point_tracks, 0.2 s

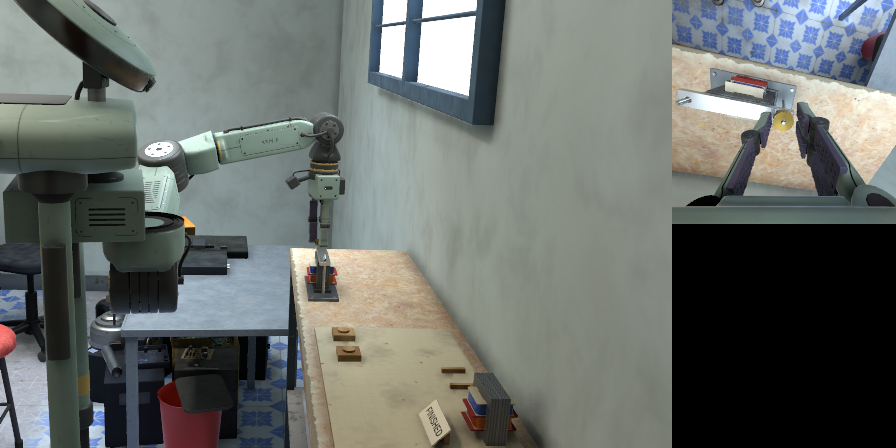R -35 29 1718, -5 97 23, -28 -23 93, 32. Base. Camera 531, 5 -97 -23
0: (322.3, 183.7, 1.690)
1: (322.9, 238.5, 1.694)
2: (316.9, 232.8, 1.742)
base: (0.000, 0.000, 0.000)

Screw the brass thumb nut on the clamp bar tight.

0: (322.2, 183.7, 1.691)
1: (326.9, 238.1, 1.699)
2: (312.9, 233.1, 1.737)
